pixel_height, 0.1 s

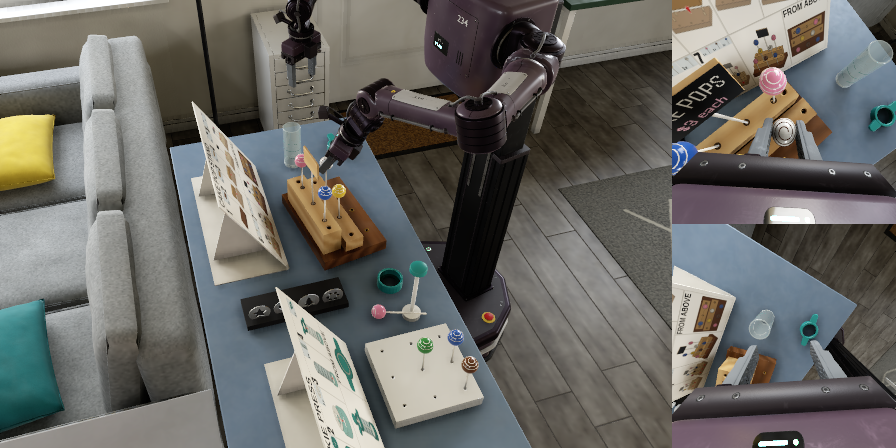R -79 985 1538, 0 100 0, 64 0 77, 70. L -11 1071 1264, -47 87 16, 32 0 95, 30. Base. Camera 1257, 1 71 70, 100 -2 0

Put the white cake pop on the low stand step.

R301075272500500500500 L323168172501501501499 B500500500
